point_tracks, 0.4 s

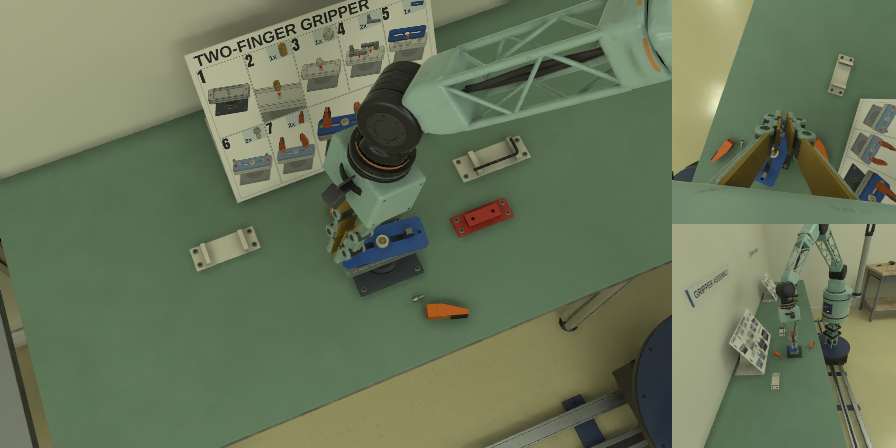R 10 35 1185, -20 53 83, -54 -76 36, 8. Base. Camera 1244, -1 -37 -93
0: (358.4, 203.9, 1.085)
1: (346.1, 251.7, 1.180)
2: (336.7, 238.2, 1.190)
base: (0.000, 0.000, 0.000)

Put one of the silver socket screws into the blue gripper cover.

0: (380.9, 194.2, 1.077)
1: (356.1, 243.1, 1.166)
2: (349.4, 233.1, 1.173)
